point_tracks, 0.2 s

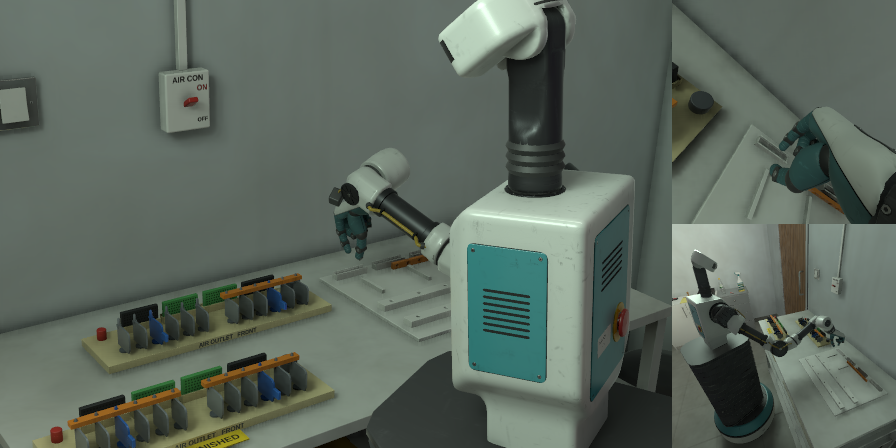R 34 52 1971, 7 90 42, -57 -31 76, 11, tips 15 28 124, 15 65 126, 6 43 74, -10 40 66, -21 39 59. Base. Camera 822, 2 -94 -35
0: (348.1, 193.9, 1.921)
1: (356.8, 251.7, 1.959)
2: (347.7, 246.6, 1.983)
3: (0.015, 0.028, 0.124)
4: (0.015, 0.065, 0.126)
5: (0.006, 0.043, 0.074)
6: (-0.010, 0.040, 0.066)
7: (-0.021, 0.039, 0.059)
base: (0.000, 0.000, 0.000)

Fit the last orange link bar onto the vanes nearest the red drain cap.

0: (368.1, 191.8, 1.954)
1: (377.0, 247.7, 1.996)
2: (369.4, 243.6, 2.016)
3: (0.015, 0.031, 0.124)
4: (0.015, 0.061, 0.125)
5: (0.006, 0.044, 0.073)
